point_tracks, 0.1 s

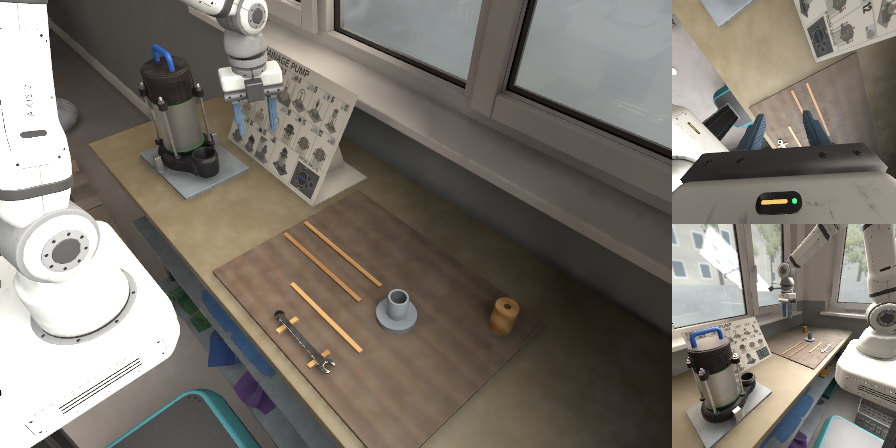R -158 -197 958, 1 72 69, 95 -22 22, 53. Base. Camera 809, -1 -73 -68
0: (248.4, 68.1, 0.875)
1: (238.1, 127.9, 0.950)
2: (274.2, 121.6, 0.966)
base: (0.000, 0.000, 0.000)

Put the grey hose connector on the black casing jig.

0: (271.6, 91.9, 0.861)
1: (259.4, 150.2, 0.938)
2: (296.0, 144.5, 0.950)
